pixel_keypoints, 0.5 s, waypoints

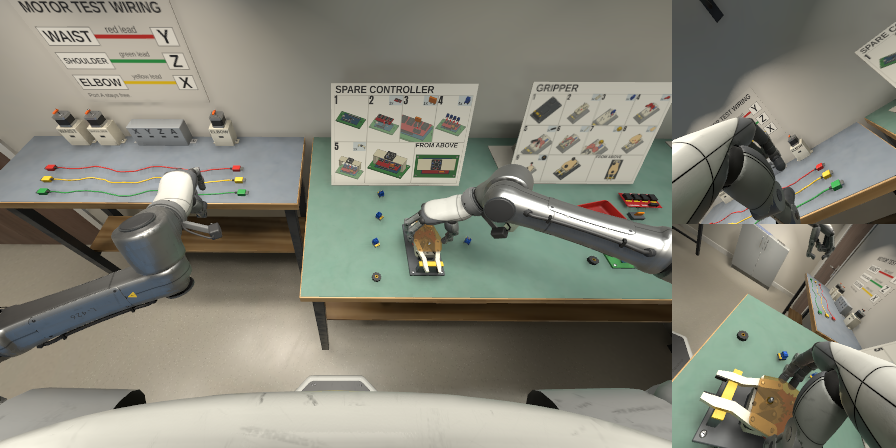R 243 37 728, 3 58 81, -97 -19 17, 67, tips 12 9 134, 26 93 135, 7 93 135, -11 47 60. L -307 -64 641, -9 9 99, 16 98 -8, 12, tips 16 -31 122, 18 -72 123, 6 -47 80, -11 -44 71. Base. Head 0 55. Camera 1531, 0 -57 -82

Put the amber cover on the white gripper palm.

R603478503609525502572515504t500498500i500501500m500501500r500500500 L343440500368466501367450500t500499500i500500500m500500500r500500500 B500500500 E501500
